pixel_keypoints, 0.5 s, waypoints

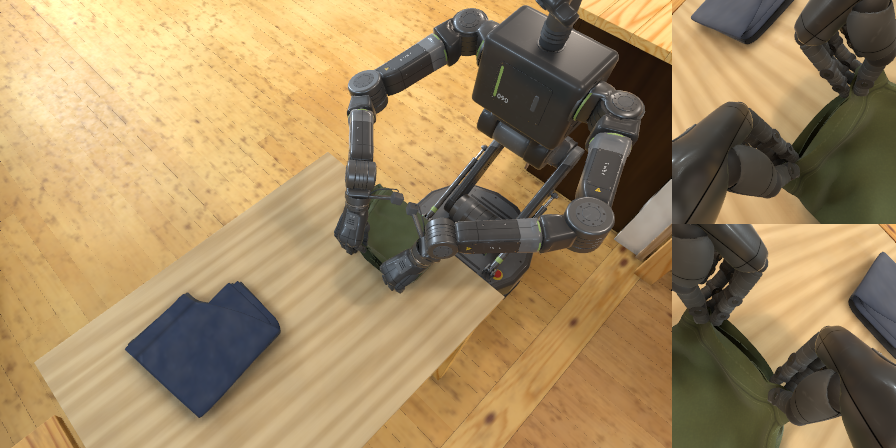R 70 60 1295, 22 44 87, -43 84 -32, 0, tips 17 37 124, 22 53 126, 2 50 126, -12 47 122, -28 49 110. L 154 130 1251, 12 34 93, 90 -43 4, 0, tips 17 -39 124, 22 -52 126, 5 -47 124, -13 -47 122, -27 -49 109. Base. Camera 1965, -1 -53 -85

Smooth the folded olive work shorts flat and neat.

R526475473535502476531512475t505542475i496471485m503487492r500500499l500500500 L570528472573547475565552474t504458475i496527486m500509494r500500500l500500500 B500500500
